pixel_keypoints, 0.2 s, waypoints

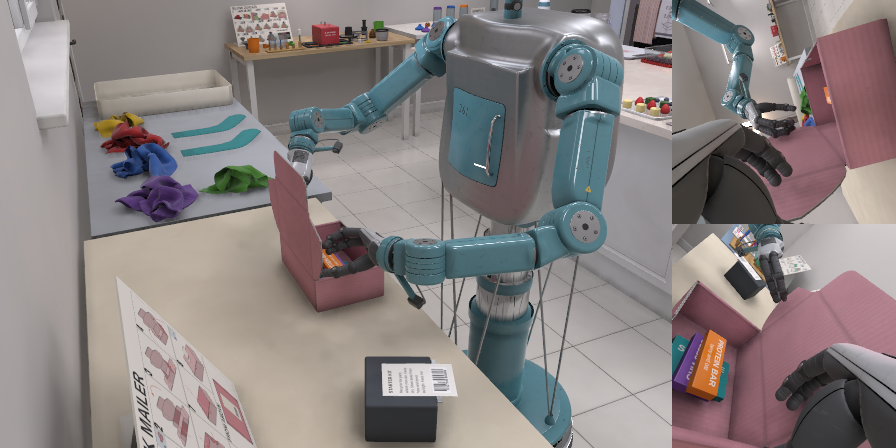R -90 -36 1410, -13 96 23, -8 22 -97, 50, tips 15 14 124, 21 79 125, 4 80 125. L -12 69 1156, -89 32 32, -4 64 -76, 50, tips 15 -14 124, 21 -79 125, 4 -80 125. Base. Camera 718, -3 -90 -44

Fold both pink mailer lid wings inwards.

R468399514458470505458475504t500500500i500500500m500500500 L548526500489573498493533502t500500500i500500500m500500500 B500500500
